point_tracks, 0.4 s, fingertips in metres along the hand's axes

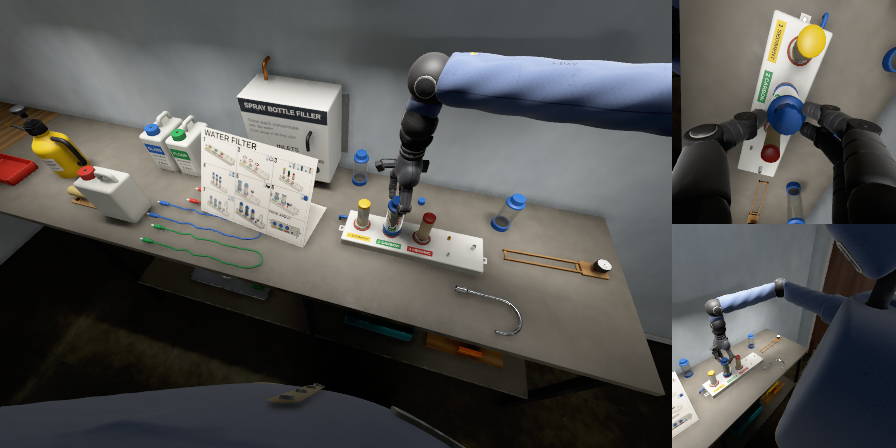R 184 -64 848, 0 61 80, 2 -80 61, 44, tips 0 -34 176, 15 33 178, -15 33 178. Base. Camera 823, 0 -61 -80
0: (406.0, 170.2, 0.753)
1: (399.3, 209.4, 0.829)
2: (396.9, 193.0, 0.868)
3 thumb: (0.000, -0.034, 0.176)
4 index: (0.015, 0.033, 0.178)
5 middle: (-0.015, 0.033, 0.178)
base: (0.000, 0.000, 0.000)

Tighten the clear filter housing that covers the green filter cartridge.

0: (406.3, 169.8, 0.753)
1: (406.9, 207.0, 0.833)
2: (390.5, 194.5, 0.863)
3 thumb: (0.000, -0.033, 0.176)
